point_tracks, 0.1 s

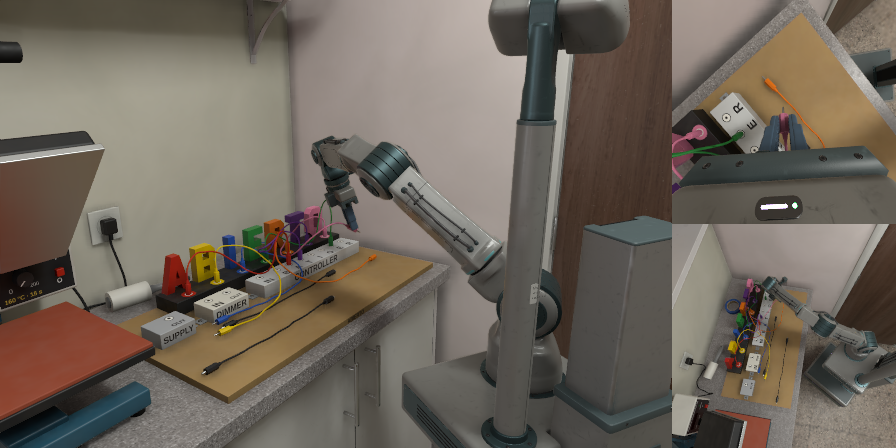R 47 1 1476, 31 87 37, 32 27 -91, 13. Base. Camera 568, -2 -96 -29
0: (338.2, 185.4, 1.432)
1: (349.4, 222.0, 1.491)
2: (353.4, 225.1, 1.461)
base: (0.000, 0.000, 0.000)

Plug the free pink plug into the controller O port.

0: (343.8, 179.0, 1.435)
1: (349.8, 218.8, 1.482)
2: (351.1, 220.8, 1.463)
